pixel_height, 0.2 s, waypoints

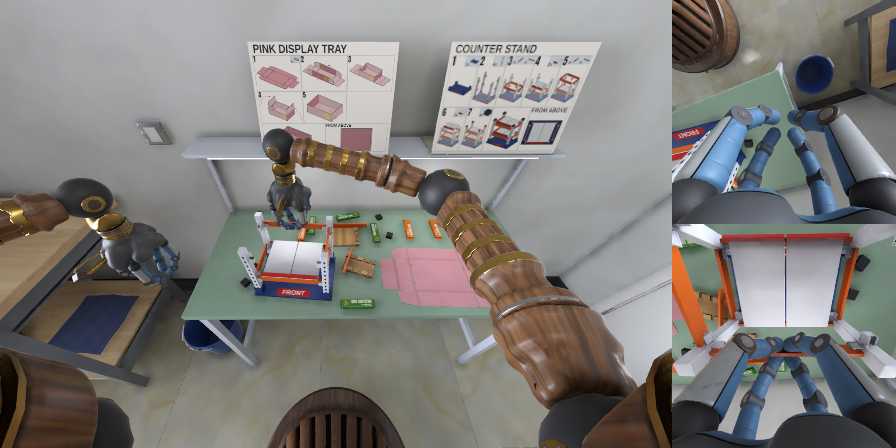R -138 553 536, 2 100 0, -65 1 76, 7, tips 0 -14 178, 13 -1 177, -1 13 178, -13 1 178. L -516 578 358, 0 100 0, -91 -1 -42, 22, tips 0 21 179, 21 0 178, 0 -20 179, -21 0 179. Base. Head 0 46. Camera 765, 0 72 69, 100 0 0

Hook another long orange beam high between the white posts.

R295223211500500500499t500499500i500500500m500500500r500500500 L160271187500500500499t500500499i501500500m500499500r500500500 B500500500
